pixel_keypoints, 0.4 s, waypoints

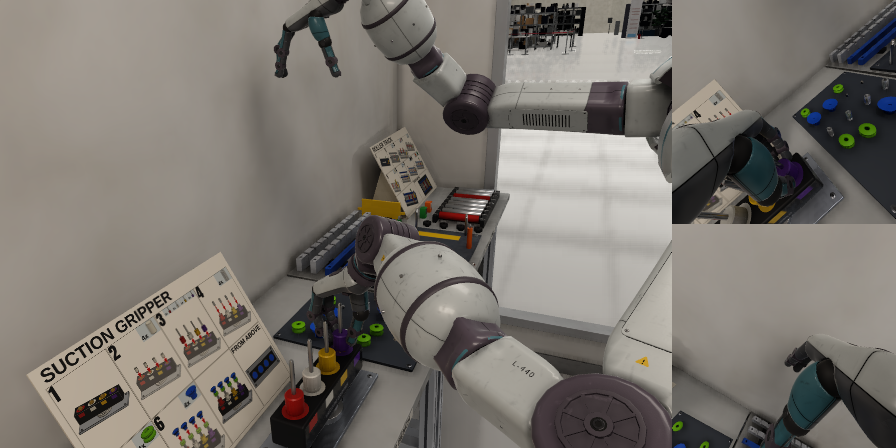R -67 -358 1175, 4 93 36, -91 -12 40, 119, tips 21 -14 152, 30 130 154, 6 130 155. L 11 214 989, 4 94 34, 82 16 -55, 22, tips 22 -37 152, 34 -80 154, 8 -79 154. Base. Camera 670, -4 -93 -36

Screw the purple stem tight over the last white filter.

R467186501 L501579497506666499502655500t502475492i498513496m500512495 B500500500
